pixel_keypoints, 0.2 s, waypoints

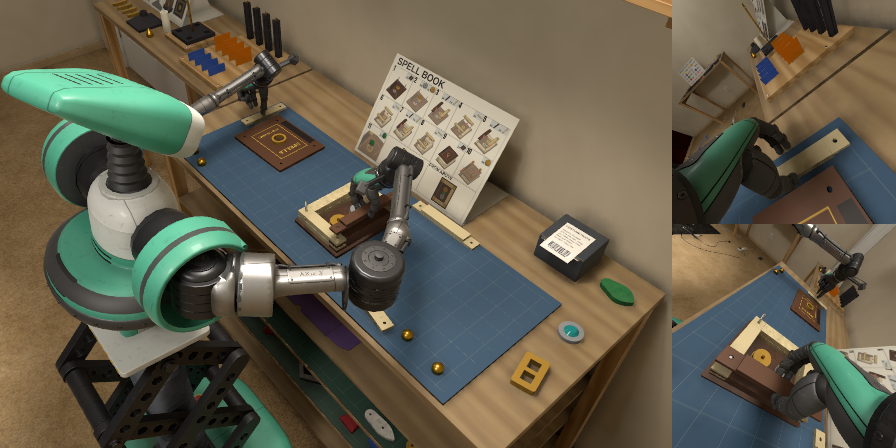R 72 -39 1458, 2 72 70, -62 -54 57, 25, tips 15 26 124, 24 66 125, 6 67 126, -10 41 64, -22 39 58. L -241 -360 1851, 1 72 70, 64 54 -56, 36, tips 15 -21 124, 24 -72 125, 7 -72 126, -10 -40 66, -21 -39 59. Base. Camera 1081, 0 -72 -70

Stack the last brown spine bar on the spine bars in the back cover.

R529418500533482502523470499t500503499i500499500m500498500r500500500l500500500 Lt500501500i500500500m500500500l499500499 B500500500
